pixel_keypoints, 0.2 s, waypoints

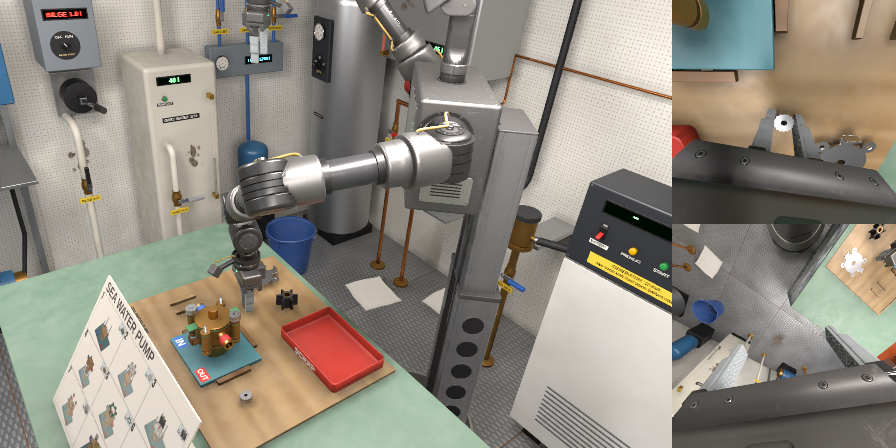R -221 -490 1522, -7 86 51, -9 50 -86, 110. L -228 203 1358, -6 86 50, -41 -48 78, 24. Base. Camera 909, 7 -86 -51

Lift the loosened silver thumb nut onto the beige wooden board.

R423179501 L410562502409608506413630497 B500500500
